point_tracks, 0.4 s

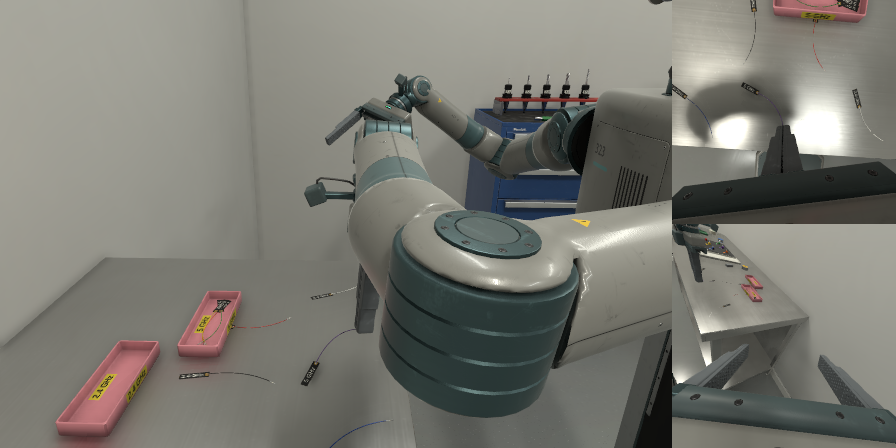R 34 -184 1152, -69 65 -33, -70 -47 53, 128. L 42 145 684, -8 92 38, -19 -38 90, 0. Camera 425, 0 -93 -36
0: (380.5, 120.8, 1.191)
1: (371.0, 160.7, 1.112)
2: (328.1, 137.5, 1.191)
10: (372.1, 247.8, 0.639)
11: (361.7, 317.5, 0.693)
12: (365.1, 325.5, 0.675)

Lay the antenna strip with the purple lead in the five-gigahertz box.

0: (380.6, 120.8, 1.191)
1: (371.0, 160.8, 1.113)
2: (328.2, 137.5, 1.191)
10: (381.7, 207.4, 0.595)
11: (350.1, 277.7, 0.655)
12: (349.1, 286.9, 0.633)
